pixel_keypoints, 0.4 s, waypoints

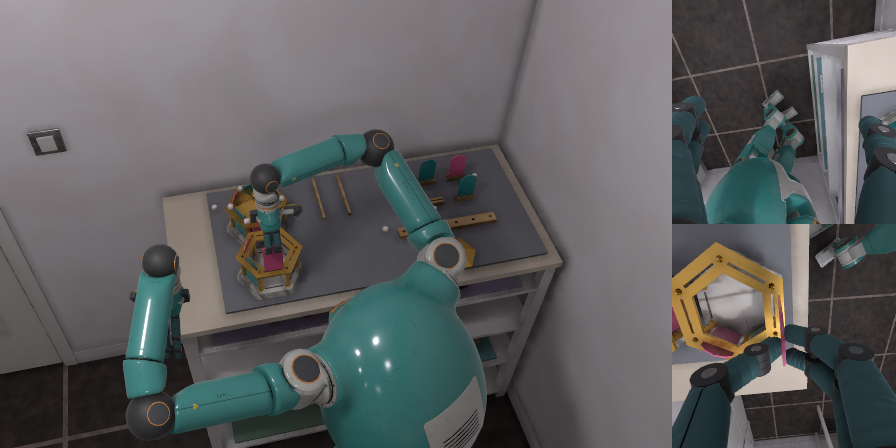R -166 57 1867, 0 70 72, 23 70 -68, 0, tips 0 -8 145, 12 7 146, -12 7 146. L -358 230 1634, -2 65 76, -1 -76 65, 126, tips 0 75 145, 12 -74 147, -12 -74 147. Base. Camera 1682, 1 -65 -76

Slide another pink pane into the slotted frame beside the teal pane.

R433482508435525508436536506t500511494i500492496m500492496 B500500500
